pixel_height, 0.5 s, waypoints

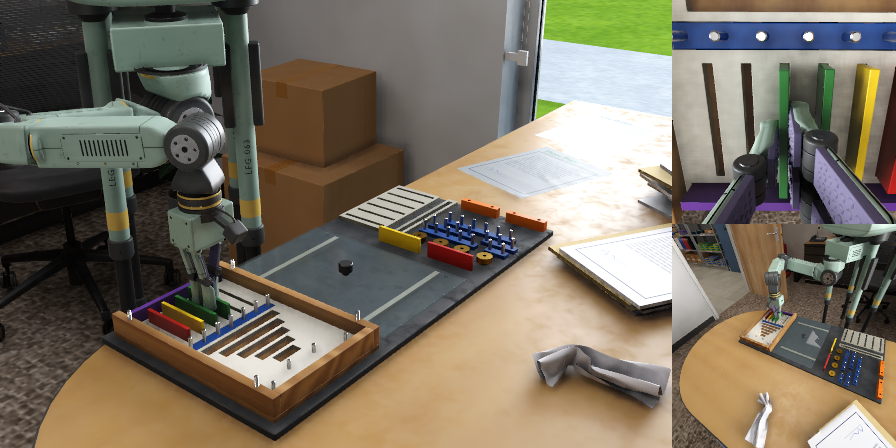R -203 613 1087, 0 100 0, -64 0 -77, 5. Base. Camera 668, -1 42 91, 100 1 0

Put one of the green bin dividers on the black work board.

R206263106500500500495 B500500500
